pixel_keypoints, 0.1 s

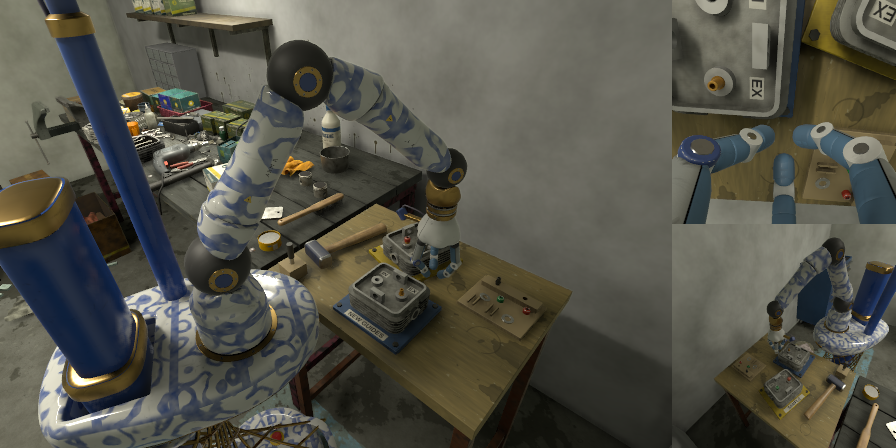R 220 102 865, 5 82 56, 94 -22 24, 18, tips 0 -17 146, 15 8 147, -15 8 146. Base. Camera 708, -5 -82 -56

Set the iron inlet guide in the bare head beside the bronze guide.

R622501520607568519624561520t500500500i500500499m499500500 B500500500
